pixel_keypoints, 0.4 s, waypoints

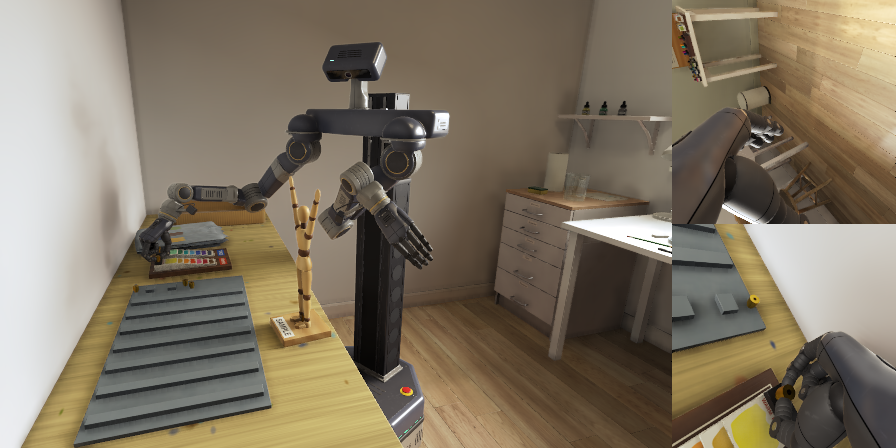R -582 121 1326, -1 96 28, -60 22 -77, 2, tips 16 35 106, 18 60 108, 7 44 67, -10 41 60, -21 40 54. L 200 67 1051, 69 55 47, -14 -54 83, 96, tips 15 12 123, 21 -106 124, 4 -106 125, -13 -107 122, -28 -104 102. Base. Camera 533, 1 -96 -27

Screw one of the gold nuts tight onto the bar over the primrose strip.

R319501500325553494321554506t503504498i501495497m500501496r500501497l500501497 L547499500569518500583558500 B500500500
